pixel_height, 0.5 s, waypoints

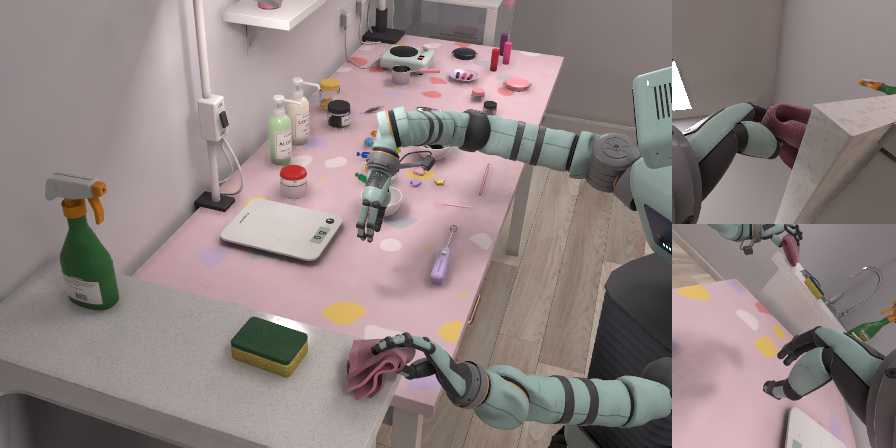R 77 820 1193, -7 98 -16, -42 -17 -89, 36, tips 13 15 104, 18 64 105, 4 63 106. L 69 735 738, -96 6 -27, 7 100 -3, 10, tips 12 -58 89, 19 -71 106, 3 -89 105. Camera 917, 0 56 83, 100 -1 0

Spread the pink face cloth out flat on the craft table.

R372230097500500500499t500500501i500500501m500500500 L389378166501500504490t508494494i498510500m500500500
